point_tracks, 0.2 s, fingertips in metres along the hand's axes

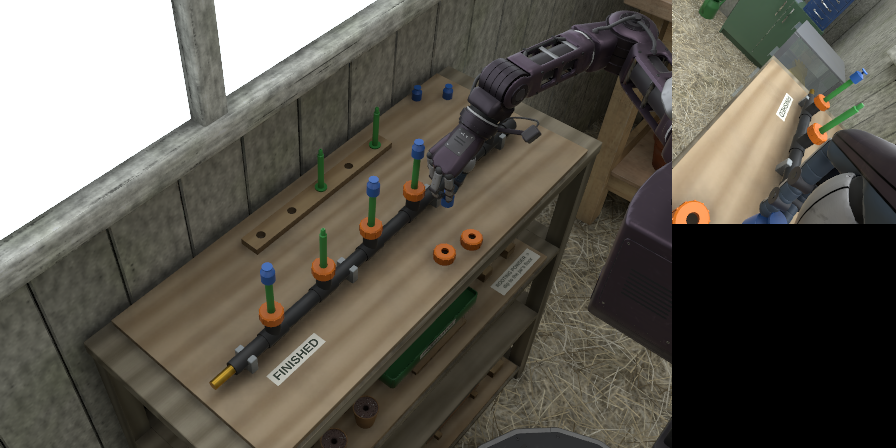R 187 -52 1309, -7 65 76, -74 47 -48, 8, tips 12 25 105, 20 43 106, 5 47 107, -8 34 49, -18 34 44. Base. Camera 1960, 1 -67 -74
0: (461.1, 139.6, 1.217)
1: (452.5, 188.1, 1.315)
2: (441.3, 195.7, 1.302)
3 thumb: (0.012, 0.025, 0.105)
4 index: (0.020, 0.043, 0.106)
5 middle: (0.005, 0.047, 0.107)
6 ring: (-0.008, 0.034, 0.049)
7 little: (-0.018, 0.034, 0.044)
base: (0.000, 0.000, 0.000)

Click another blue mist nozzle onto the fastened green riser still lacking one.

0: (440.9, 139.0, 1.176)
1: (431.5, 190.1, 1.272)
2: (421.6, 194.4, 1.264)
3 thumb: (0.014, 0.037, 0.102)
4 index: (0.020, 0.042, 0.104)
5 middle: (0.005, 0.039, 0.102)
7 little: (-0.018, 0.035, 0.043)
